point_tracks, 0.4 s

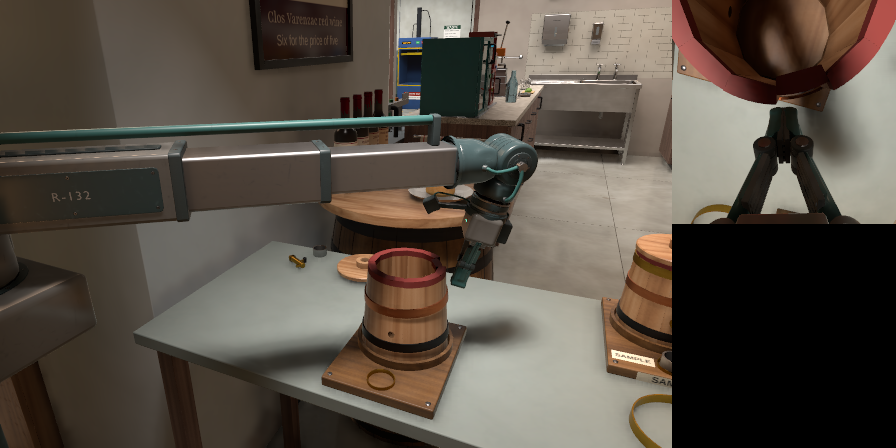R 223 98 833, -24 89 38, 15 -35 92, 0. Base. Camera 557, -2 -93 -36
0: (482.4, 217.8, 0.788)
1: (459.1, 280.0, 0.824)
2: (458.0, 274.9, 0.843)
base: (0.000, 0.000, 0.000)

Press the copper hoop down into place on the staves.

0: (478.9, 215.8, 0.800)
1: (456.8, 278.1, 0.833)
2: (454.8, 273.0, 0.852)
